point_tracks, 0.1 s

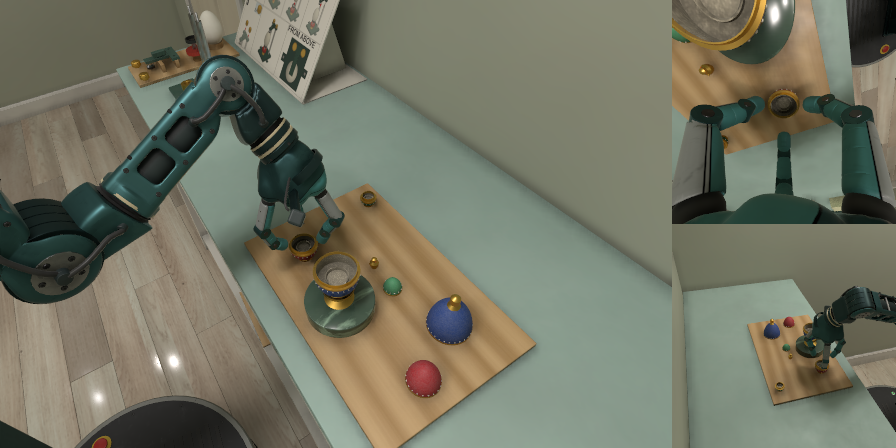R -55 10 654, 6 68 73, -93 -22 28, 52, tips 0 -35 152, 30 17 152, -30 17 152. Camera 557, -6 -67 -74
0: (289.0, 169.5, 0.566)
1: (321.2, 234.7, 0.644)
2: (278.5, 224.0, 0.664)
3: (0.000, -0.035, 0.152)
4: (0.030, 0.017, 0.152)
5: (-0.030, 0.017, 0.152)

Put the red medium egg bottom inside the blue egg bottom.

0: (288.6, 170.1, 0.566)
1: (322.3, 235.4, 0.644)
2: (276.9, 224.0, 0.665)
3: (0.000, -0.037, 0.153)
4: (0.032, 0.018, 0.153)
5: (-0.032, 0.019, 0.153)
